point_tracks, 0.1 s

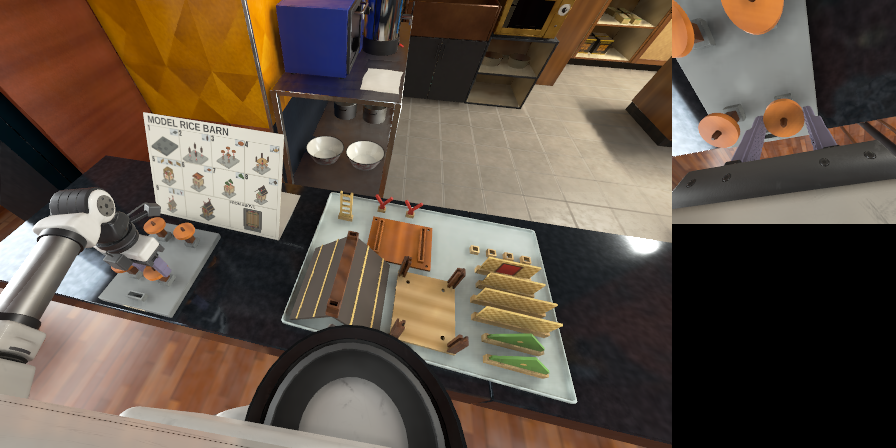R -438 107 631, -1 61 79, 98 18 -12, 51. Base. Head 8 52. Camera 650, 0 -61 -79
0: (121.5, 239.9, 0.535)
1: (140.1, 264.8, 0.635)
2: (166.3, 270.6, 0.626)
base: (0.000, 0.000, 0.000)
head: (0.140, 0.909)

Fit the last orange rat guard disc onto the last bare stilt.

0: (121.8, 240.2, 0.536)
1: (137.6, 264.3, 0.637)
2: (169.3, 271.5, 0.626)
